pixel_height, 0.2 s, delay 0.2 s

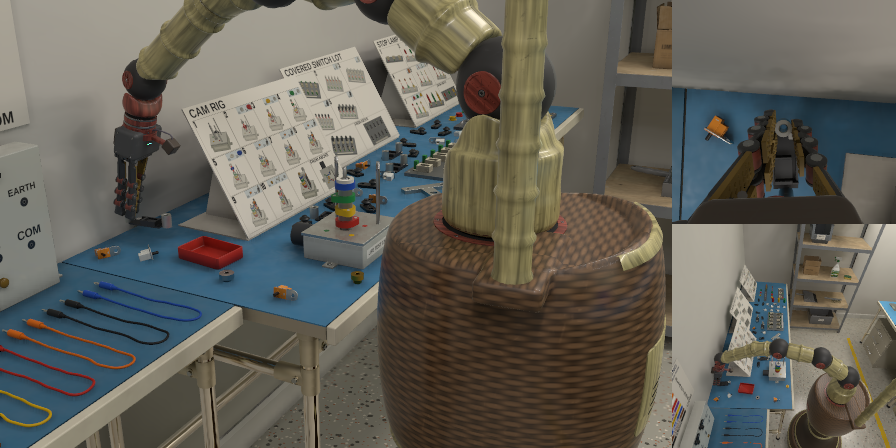R -441 541 1559, -24 97 9, 38 0 92, 18. Base. Camera 615, -1 35 93, 100 2 0

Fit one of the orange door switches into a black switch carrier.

R138220050500500500492 B500500500
